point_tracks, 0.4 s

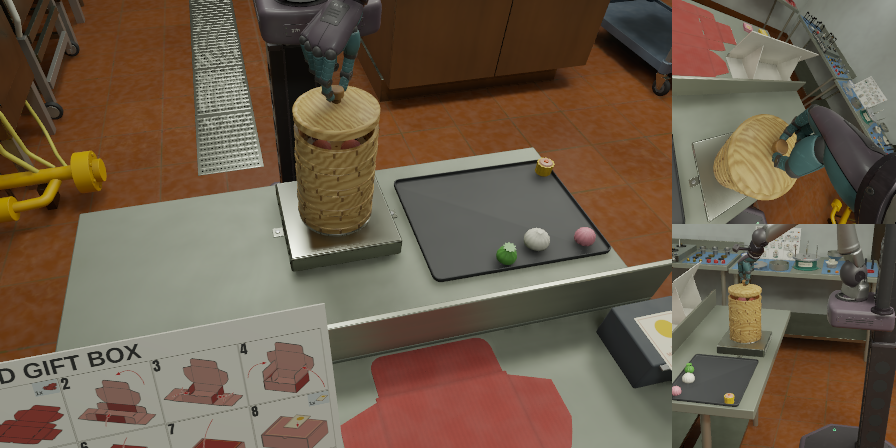R 0 -221 840, 0 69 72, -59 58 -56, 11, tips 15 29 124, 16 64 125, 6 45 63, -10 43 56, -22 42 51. Base. Camera 775, 0 -69 -72
0: (335.2, 16.7, 0.753)
1: (340.6, 84.4, 0.849)
2: (329.7, 92.5, 0.832)
3: (0.015, 0.029, 0.124)
4: (0.016, 0.064, 0.125)
5: (0.006, 0.045, 0.063)
6: (-0.010, 0.043, 0.056)
7: (-0.022, 0.042, 0.051)
base: (0.000, 0.000, 0.000)

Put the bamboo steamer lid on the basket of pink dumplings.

0: (335.2, 31.3, 0.769)
1: (338.6, 97.5, 0.861)
2: (331.6, 102.9, 0.850)
3: (0.016, 0.037, 0.122)
4: (0.016, 0.057, 0.122)
7: (-0.021, 0.041, 0.051)
